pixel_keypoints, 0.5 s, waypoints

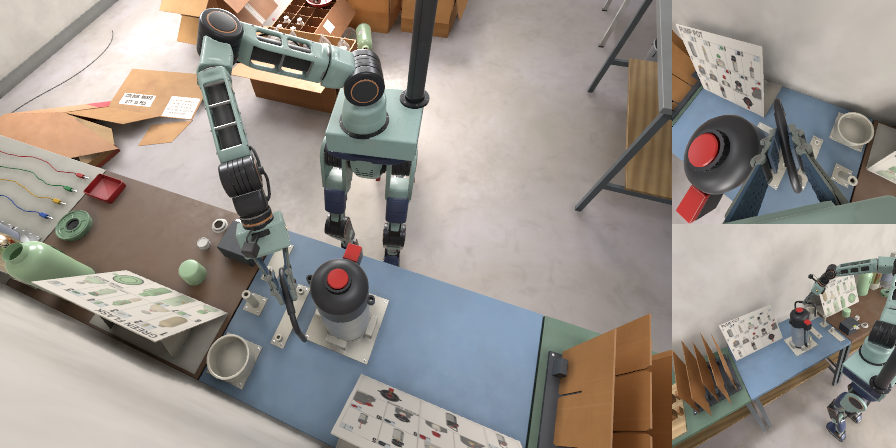R -112 153 785, 24 87 44, -95 30 -8, 16. Base. Camera 1071, -9 -50 -86

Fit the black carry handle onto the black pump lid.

R430538335471592363464604357 B500500500
